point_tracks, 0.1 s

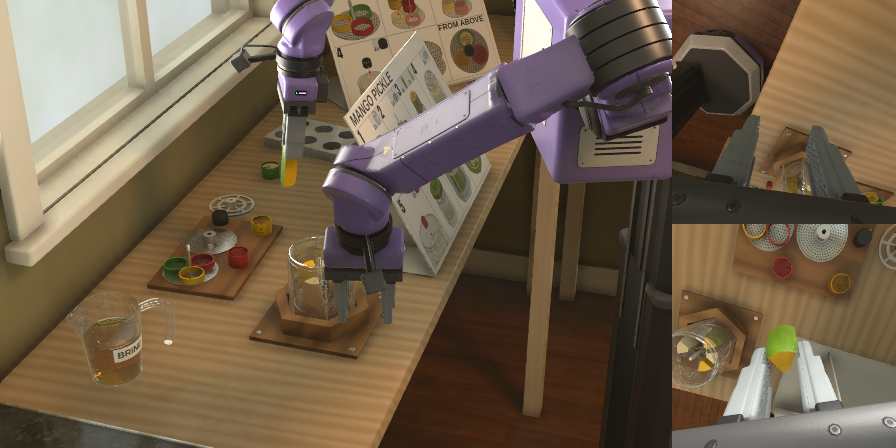R -67 -122 1723, -9 88 47, -14 -48 86, 28. L 38 109 1411, 4 75 66, -100 -2 8, 46. Base. Camera 944, -3 -88 -48
0: (297.1, 72.1, 1.666)
1: (293.4, 151.1, 1.703)
2: (290.0, 138.3, 1.744)
10: (362.7, 238.6, 1.332)
11: (338.9, 307.9, 1.414)
12: (390.4, 309.3, 1.409)
base: (0.000, 0.000, 0.000)

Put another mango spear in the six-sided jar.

0: (304.0, 91.2, 1.588)
1: (298.7, 173.3, 1.624)
2: (294.6, 160.7, 1.662)
10: (362.9, 238.6, 1.333)
11: (339.0, 307.8, 1.414)
12: (390.5, 309.2, 1.409)
